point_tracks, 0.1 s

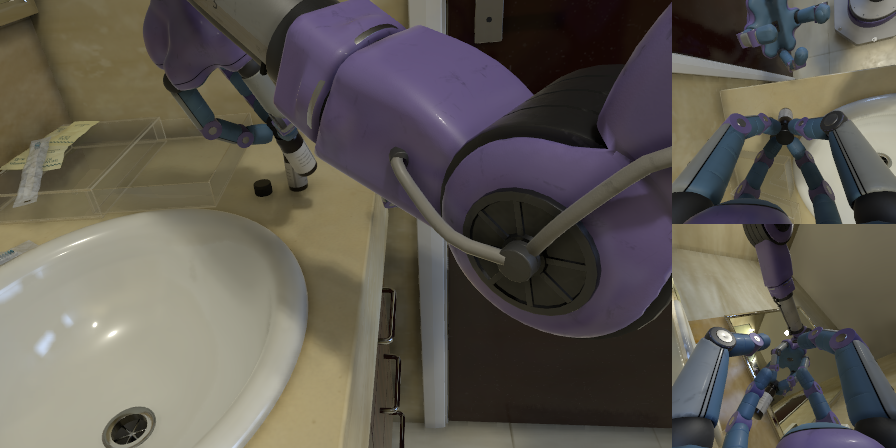R 94 -76 582, -59 -20 -78, -25 -88 41, 60, tips 0 -40 179, 40 0 179, 0 40 179, -40 0 178. L -67 -117 596, 38 52 76, 53 55 -64, 20, tips 0 22 176, 20 0 176, 0 -18 176, -20 0 176. Camera 1161, -11 -84 -53
0: (466.2, 181.2, 0.675)
1: (433.8, 184.2, 0.565)
2: (410.3, 122.9, 0.598)
3: (0.000, -0.040, 0.179)
4: (0.040, 0.000, 0.179)
5: (0.000, 0.040, 0.179)
6: (-0.040, 0.000, 0.178)
10: (214.9, 32.3, 0.504)
11: (283.3, 125.6, 0.583)
12: (266.9, 110.3, 0.609)
13: (0.000, 0.022, 0.176)
14: (0.020, 0.000, 0.176)
15: (0.000, -0.018, 0.176)
16: (-0.020, 0.000, 0.176)

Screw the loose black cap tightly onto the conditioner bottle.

0: (466.3, 181.3, 0.675)
1: (433.9, 184.4, 0.565)
2: (410.3, 122.8, 0.598)
3: (0.000, -0.040, 0.178)
4: (0.039, 0.000, 0.178)
6: (-0.041, 0.000, 0.178)
10: (224.3, 38.3, 0.462)
11: (305.0, 119.6, 0.549)
12: (293.0, 109.5, 0.564)
13: (0.000, 0.015, 0.173)
14: (0.007, 0.000, 0.170)
15: (0.000, -0.007, 0.170)
16: (-0.007, 0.000, 0.170)
